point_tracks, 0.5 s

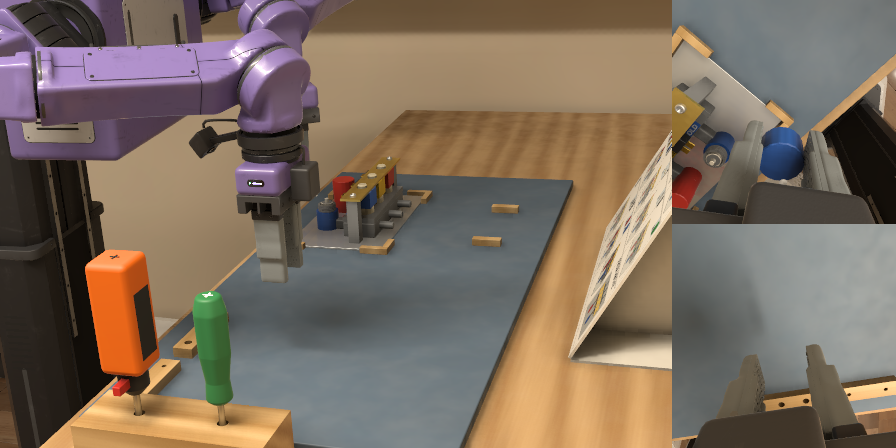R -59 43 1174, 7 94 34, -32 34 -88, 35. L -67 -68 1480, 7 94 33, -97 14 -19, 33. Base. Camera 558, -7 -94 -34
0: (271.4, 157.0, 1.133)
1: (290.1, 253.2, 1.198)
2: (271.7, 271.9, 1.150)
10: (278.6, 87.7, 1.441)
11: (267.4, 175.9, 1.475)
12: (304.9, 170.9, 1.485)
base: (0.000, 0.000, 0.000)

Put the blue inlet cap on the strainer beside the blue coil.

0: (271.5, 156.8, 1.134)
1: (290.1, 253.1, 1.198)
2: (271.7, 271.7, 1.150)
10: (301.4, 80.3, 1.507)
11: (298.8, 159.9, 1.562)
12: (318.0, 164.8, 1.531)
